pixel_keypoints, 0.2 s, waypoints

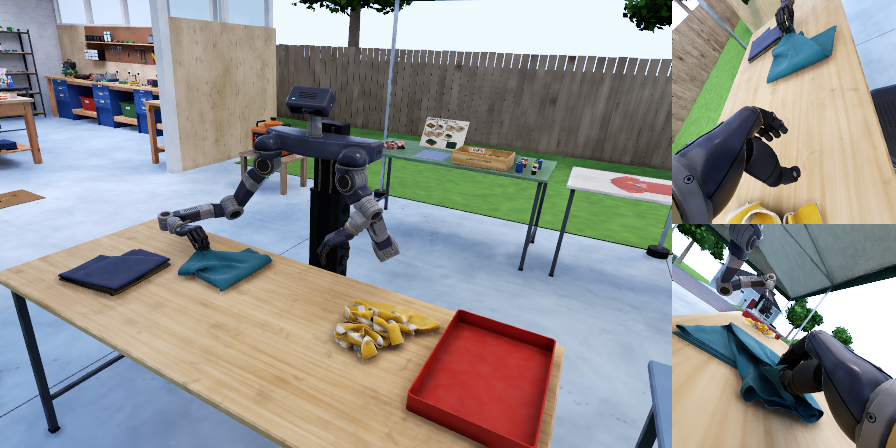R -538 97 1761, 56 82 -11, 60 -49 -63, 0, tips 15 49 121, 20 58 126, 3 55 125, -12 51 122, -27 53 109. L -6 130 1534, -4 93 37, 100 5 -3, 57, tips 15 -11 124, 21 -83 126, 4 -83 125, -12 -84 122, -28 -85 109. Base. Camera 1627, 4 -93 -37

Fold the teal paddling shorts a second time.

R356497506370534505371531505t504524486i500480491m501493496r500501500l500501500 L499506500507553500488552500t500500500i500501500m500500500r500500500l500499500
